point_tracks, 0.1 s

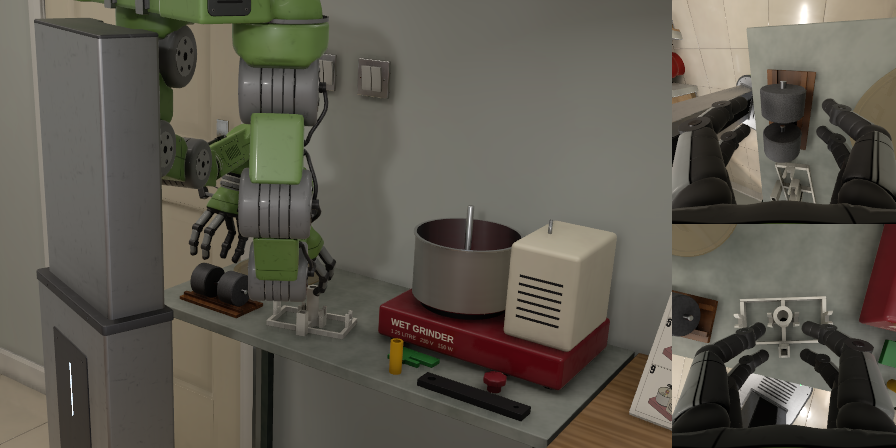R -60 119 1879, 12 75 64, 93 13 -33, 39, tips 18 -28 147, 18 28 146, -18 27 146, -18 -27 146. L -271 65 2050, -26 97 4, 54 11 83, 83, tips 18 50 147, 18 -49 147, -18 -50 147, -18 50 147. Base. Camera 784, 3 -95 -30
0: (297.5, 237.5, 1.801)
1: (292.8, 278.7, 1.889)
2: (319.5, 283.2, 1.869)
3: (0.018, -0.028, 0.147)
4: (0.018, 0.028, 0.146)
5: (-0.018, 0.027, 0.146)
6: (-0.018, -0.027, 0.146)
10: (228.0, 200.4, 2.045)
11: (229.2, 253.8, 2.093)
12: (199.2, 250.1, 2.007)
13: (0.018, 0.050, 0.147)
14: (0.018, -0.049, 0.147)
15: (-0.018, -0.050, 0.147)
16: (-0.018, 0.050, 0.147)
base: (0.000, 0.000, 0.000)

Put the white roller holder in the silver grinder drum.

0: (299.1, 245.2, 1.815)
1: (294.4, 285.7, 1.902)
2: (321.0, 290.3, 1.882)
5: (-0.018, 0.028, 0.146)
13: (0.018, 0.049, 0.147)
14: (0.018, -0.050, 0.147)
